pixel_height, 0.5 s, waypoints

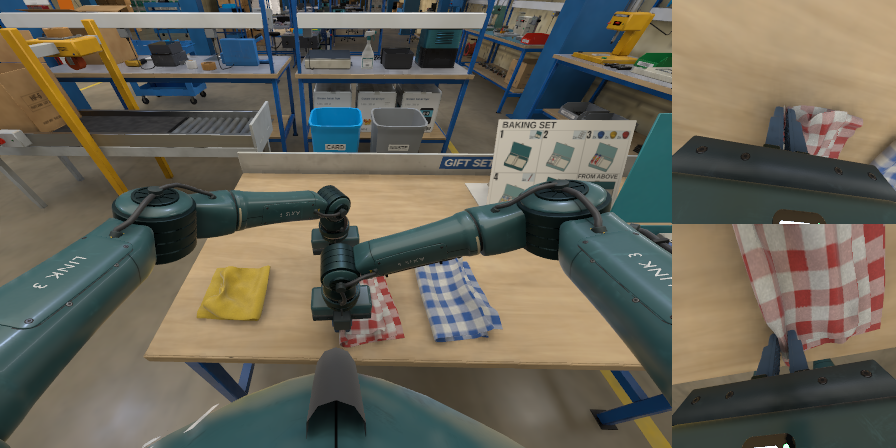R 14 533 248, 4 100 0, 100 -4 3, 12. L 4 533 412, 6 100 0, 100 -6 5, 4. Base. Head 0 43. Camera 556, 0 68 73, 100 0 0

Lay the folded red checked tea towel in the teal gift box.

R342316061500500500493 L337255060500500500496 B500500500 E500500
